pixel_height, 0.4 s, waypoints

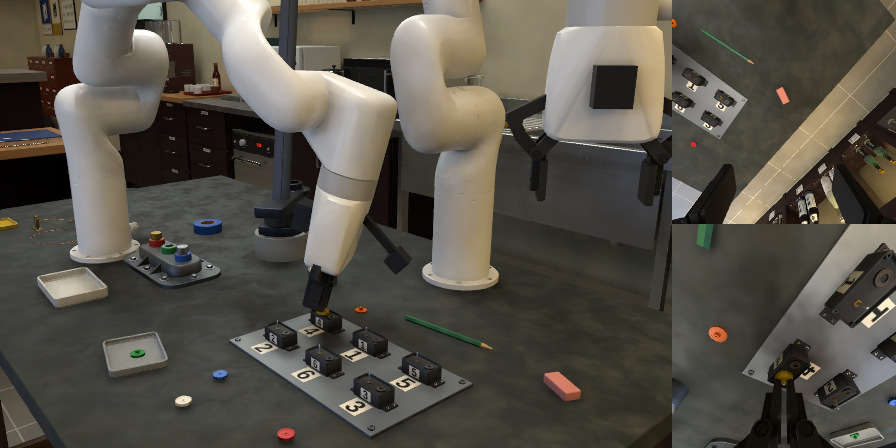R -27 336 825, -25 97 7, -28 0 -96, 5. L 248 143 608, 0 100 0, 98 0 -21, 89. Camera 390, 0 28 96, 100 1 0

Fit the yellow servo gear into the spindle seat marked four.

R318290054500500500515 L592187247
